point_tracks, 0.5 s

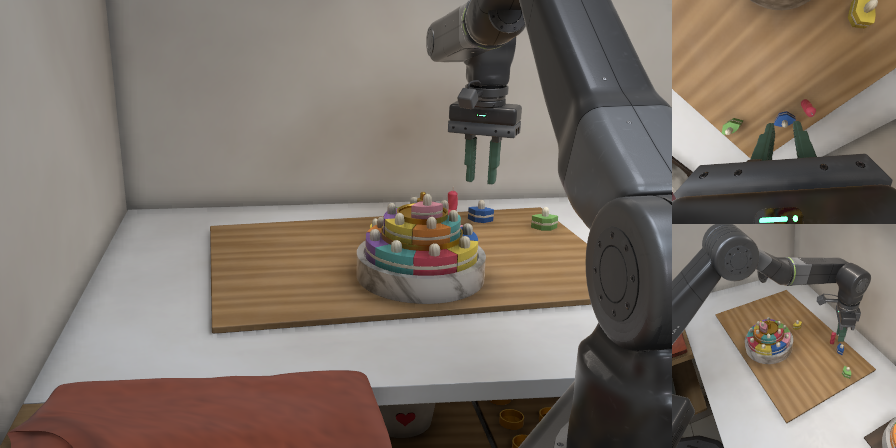R 246 -83 1302, 0 94 33, -91 -14 40, 26. Base. Camera 462, 0 -94 -34
0: (484.7, 103.6, 1.262)
1: (493.6, 175.7, 1.292)
2: (467.0, 172.7, 1.311)
base: (0.000, 0.000, 0.000)

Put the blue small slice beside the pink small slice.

0: (486.3, 114.2, 1.280)
1: (495.6, 184.3, 1.314)
2: (468.7, 182.2, 1.327)
